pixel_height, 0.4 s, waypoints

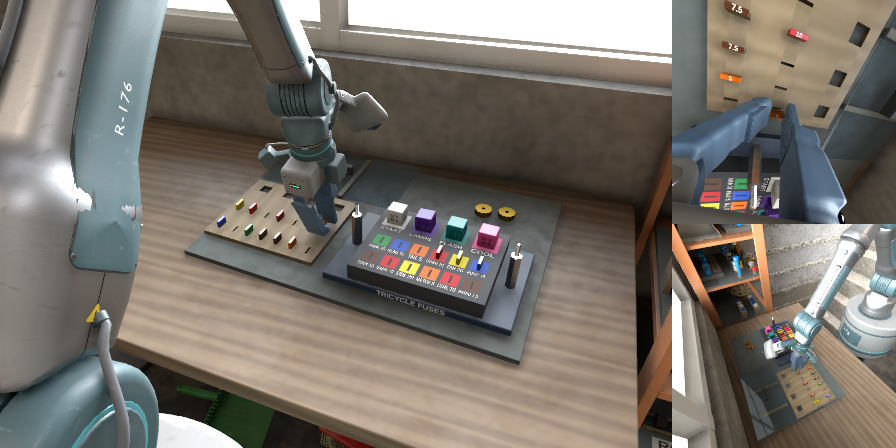R -36 520 709, 9 98 17, 44 -19 88, 17. Base. Camera 559, -2 60 80, 100 4 0

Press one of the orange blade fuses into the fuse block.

R338186110500501500483 B500500500
